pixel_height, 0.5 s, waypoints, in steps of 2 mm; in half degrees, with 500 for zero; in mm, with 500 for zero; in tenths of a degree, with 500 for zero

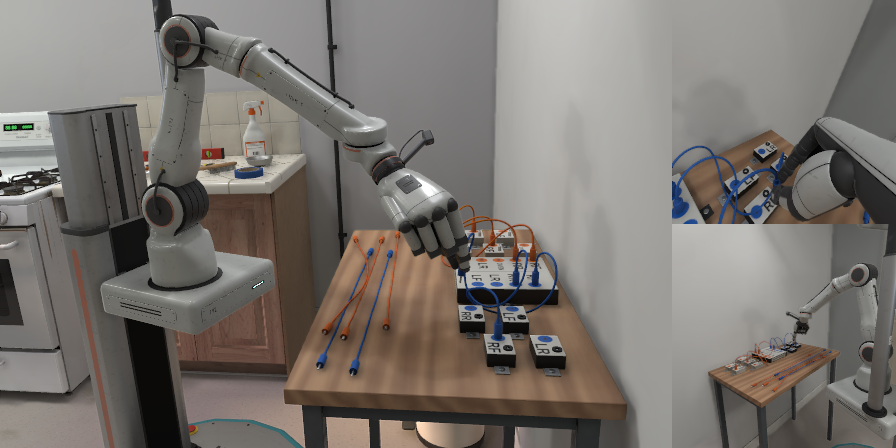R 200 360 964, 40 92 -3, 25 -14 -96, 0, tips 20 53 177, 23 80 179, 9 64 89, -14 61 79, -32 59 72. Base. Camera 1347, -2 28 96, 100 6 0

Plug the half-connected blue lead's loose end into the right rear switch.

R463283468519515480500t502515495i502486495m500501501r500500501l501500500 B500500500
